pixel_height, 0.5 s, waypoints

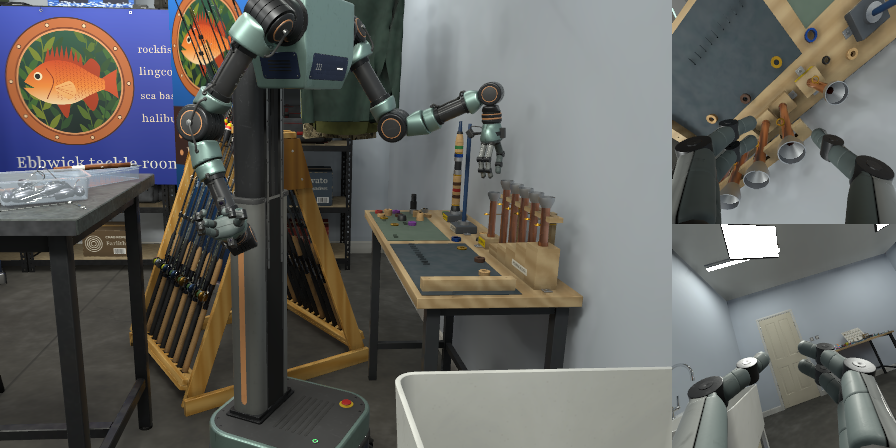R -261 270 1246, -9 -45 -89, -96 27 -5, 31, tips 0 -25 145, 12 23 147, -12 23 147. L 488 232 1783, 9 100 2, 65 -7 76, 60, tips 0 39 146, 12 -38 147, -12 -37 146. Base. Camera 496, 0 22 97, 100 -1 0

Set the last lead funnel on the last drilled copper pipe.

R215215226500500500501i500500500m500500500 L459175242502500476501t500501500i500500500 B500500500
